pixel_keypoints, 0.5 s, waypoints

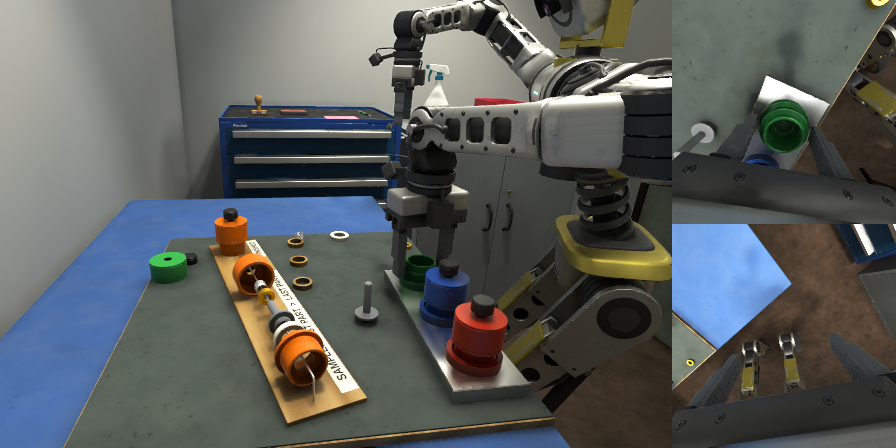R 166 -267 1073, -3 93 35, 31 -33 89, 110. L 131 64 666, -3 94 35, 94 -9 33, 65. Base. Camera 1170, 3 -93 -35

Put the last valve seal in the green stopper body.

L570406549583512539543517553 B500500500
